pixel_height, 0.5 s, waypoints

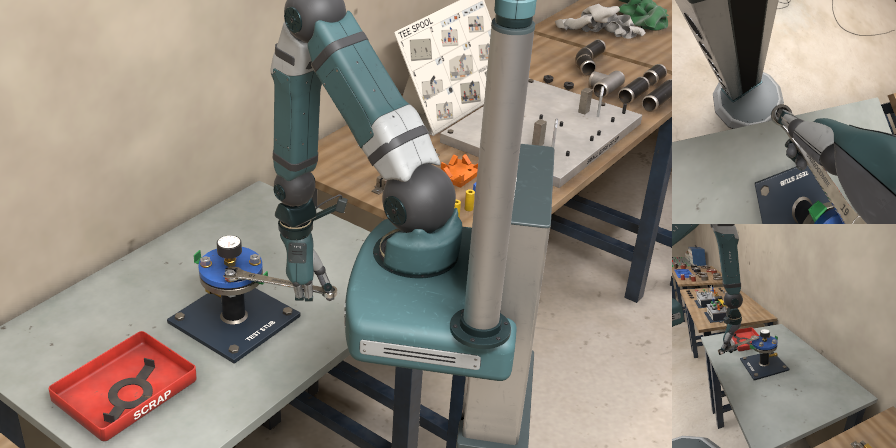R -53 1182 1594, 7 80 60, -8 60 -80, 0, tips 67 94 80, 23 61 92, 5 54 88. Base. Camera 1333, 0 55 83, 100 0 0

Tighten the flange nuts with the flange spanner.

R304284152500518500500t497502500i500499499m500499499 B500500500
